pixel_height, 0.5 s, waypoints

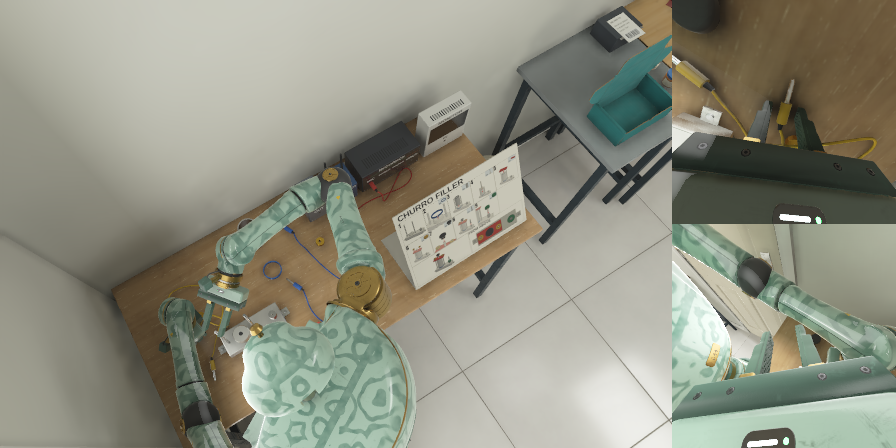R -370 1332 275, -32 50 -80, -93 -1 36, 32. L -505 1612 319, -6 100 -6, -72 0 69, 32. Base. Camera 1624, -5 92 38, 100 5 0

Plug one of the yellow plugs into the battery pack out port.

R213328292 L194333011500500500468 B500500500
